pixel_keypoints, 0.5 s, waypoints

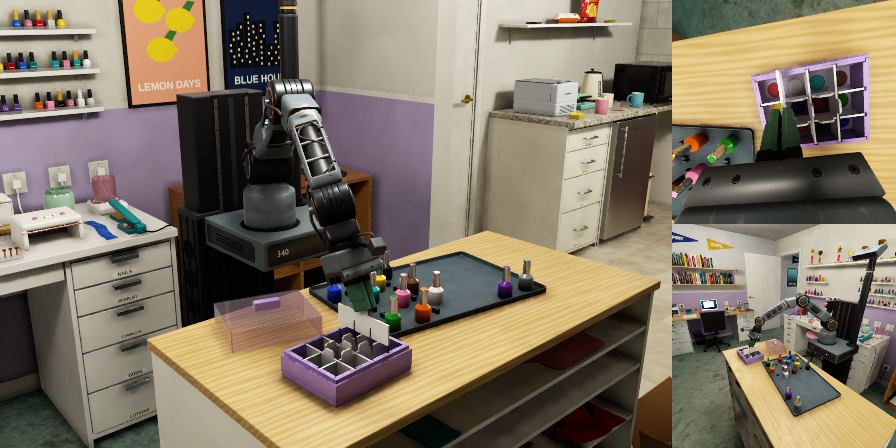R 50 144 1203, 29 96 -3, -74 21 -64, 2. Base. Camera 622, 0 -95 -30

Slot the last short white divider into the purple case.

R508531502531622501524627503 B500500500
